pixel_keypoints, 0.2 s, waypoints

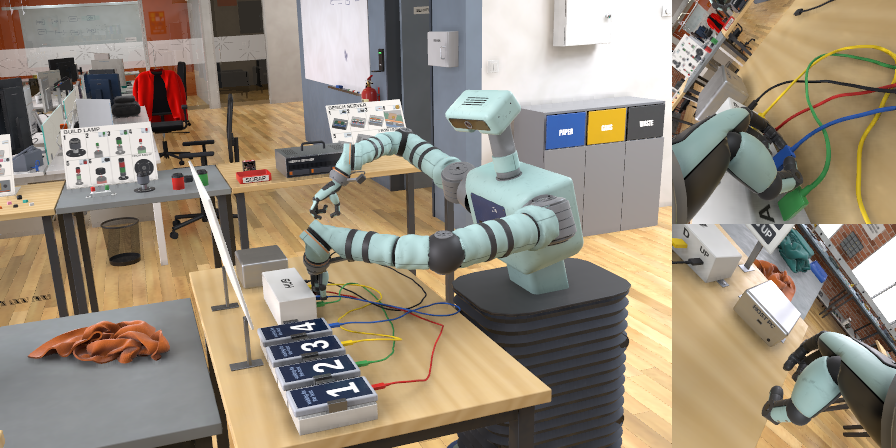R -30 -14 2079, 6 96 28, -96 13 -25, 14, tips 14 21 90, 14 58 91, 6 36 62. L -37 188 1734, 9 98 20, 27 17 -95, 5, tips 15 -27 91, 15 -51 92, 5 -37 53. Base. Camera 696, -5 -96 -28

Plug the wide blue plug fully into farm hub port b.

R487433500494490499486493500t500500500i500500500m500500500 L478542500483613501481610497t502483491i503516489m500500500 B500499500
